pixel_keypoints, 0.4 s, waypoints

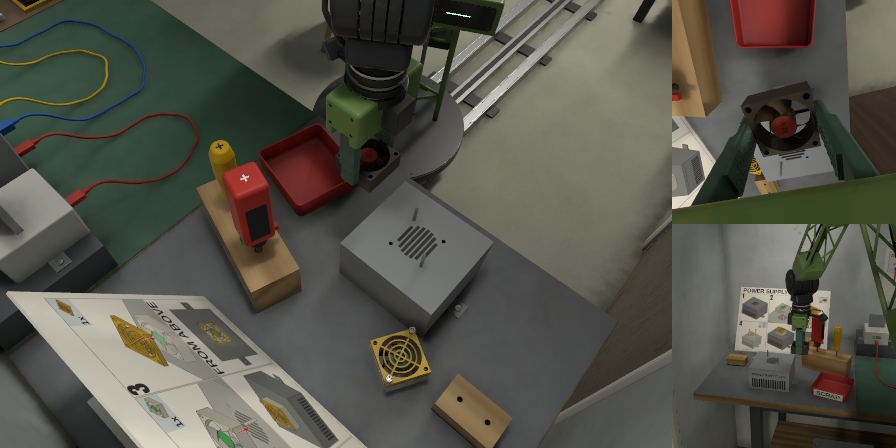R 41 -80 664, -2 54 84, 67 -62 41, 59. Camera 1472, 1 -53 -85

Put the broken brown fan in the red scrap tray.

R487270599470390590504349581
